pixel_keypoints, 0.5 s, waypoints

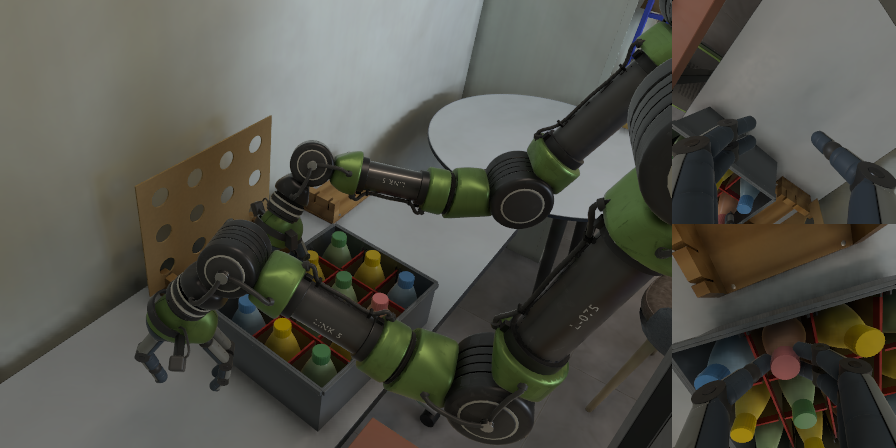R -103 100 1111, -4 78 62, 77 -37 52, 21, tips 0 -20 145, 12 18 146, -12 18 146. L -208 213 860, -8 78 62, -100 -5 -7, 60, tips 0 39 146, 12 -38 147, -12 -38 146. Base. Camera 898, 8 -78 -62

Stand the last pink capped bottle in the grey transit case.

R442507502431592499455573505t500492500i500508500m500508500 L346636499322721500383724500t500500500i500501501m500500501 B500499500
